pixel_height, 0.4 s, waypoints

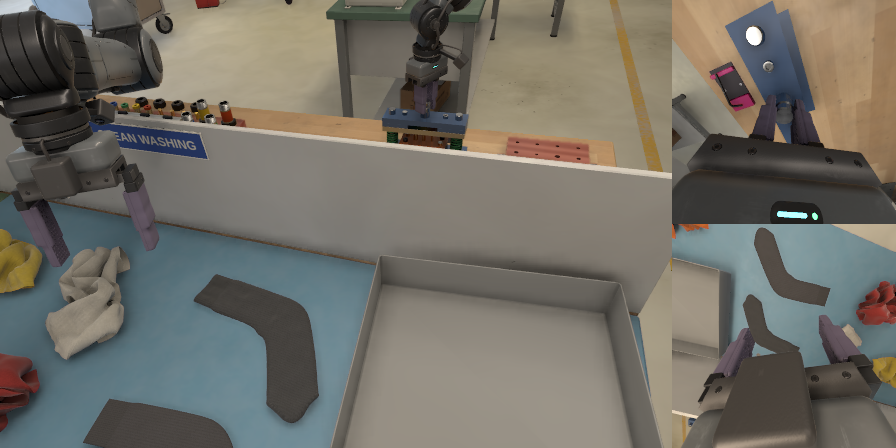R -300 341 376, 4 97 -24, -99 0 -16, 94. L 172 559 1049, 0 100 0, -78 0 -63, 24. Base. Camera 727, -6 66 75, 100 9 0

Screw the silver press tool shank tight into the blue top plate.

R103243386 L424104168500566500476 B500500500
